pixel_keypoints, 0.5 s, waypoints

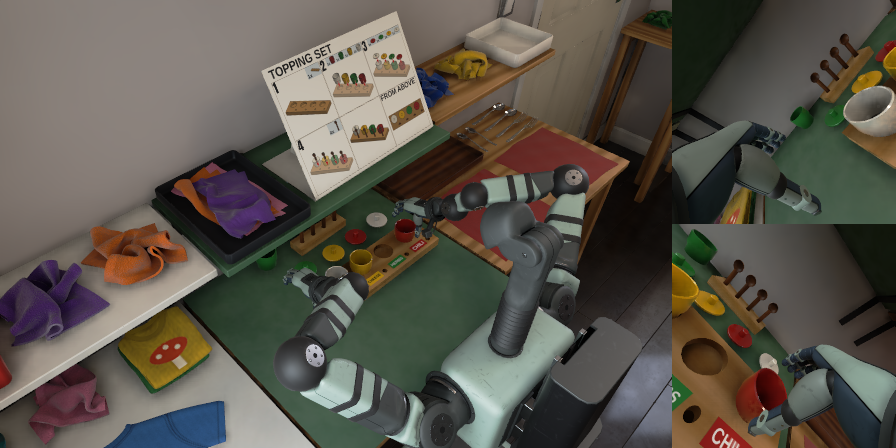R 201 -1 1578, -17 58 80, -65 -67 35, 76, tips 12 -5 105, 18 83 105, 3 84 105, -11 83 102. L -77 167 1365, -19 53 83, 62 72 -32, 80, tips 13 7 104, 18 -85 105, 3 -85 105, -11 -85 103. Base. Camera 1165, -1 -73 -69

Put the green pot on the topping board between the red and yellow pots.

R584445494583499495561470493t500503500i500495501m500498500r500496500 L461545550464598549444557546t500499500i500502500m500502500r500500499 B500500500
